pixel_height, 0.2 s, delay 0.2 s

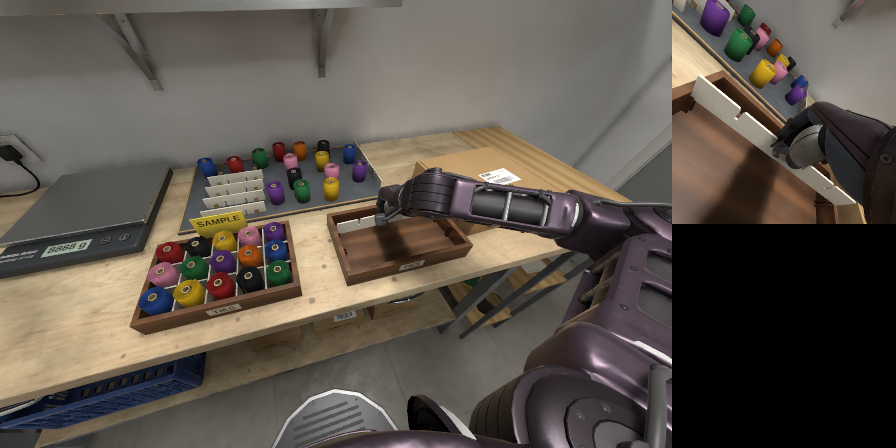R 119 388 389, 3 99 16, -24 -15 96, 0, tips 13 34 103, 20 43 105, 5 44 105, -9 36 47, -18 35 43. Base. Camera 459, 0 73 68, 100 0 0

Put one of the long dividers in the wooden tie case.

R383216065499500503500t505528484i495485492m499486491r500500500l501499501 B500500500
